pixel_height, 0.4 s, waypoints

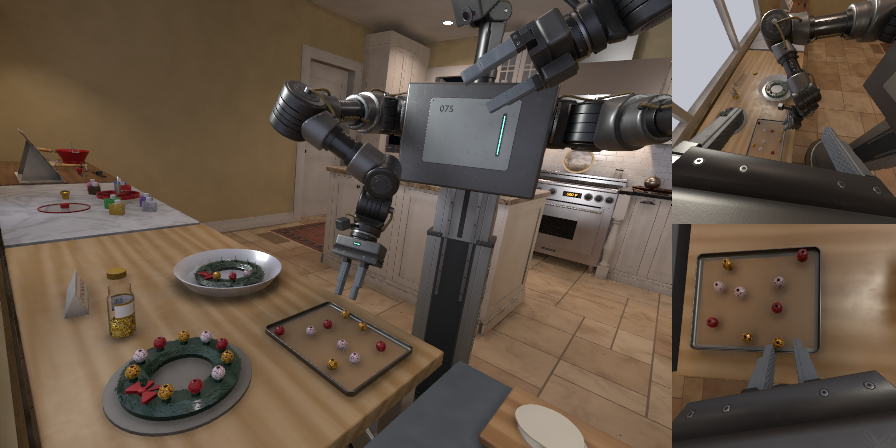R 52 332 688, -23 89 -40, -86 0 51, 25. L 228 -89 574, -69 56 47, 67 22 71, 110. Camera 389, 2 25 97, 100 -9 0

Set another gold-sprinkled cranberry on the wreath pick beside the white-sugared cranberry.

R350294053500499500500 L483091477
